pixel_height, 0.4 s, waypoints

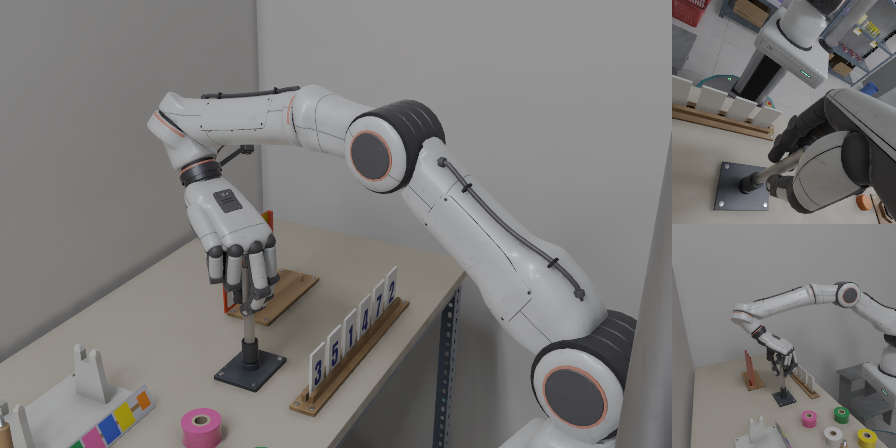R -138 634 1129, -1 100 0, 65 0 -76, 14, tips 22 49 177, 35 84 178, 8 85 178, -15 61 80, -31 59 72. Base. Camera 771, 0 41 91, 100 -1 0

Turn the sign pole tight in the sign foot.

R245297138500408498513t500493500i499507500m501505500r500497510l501497509
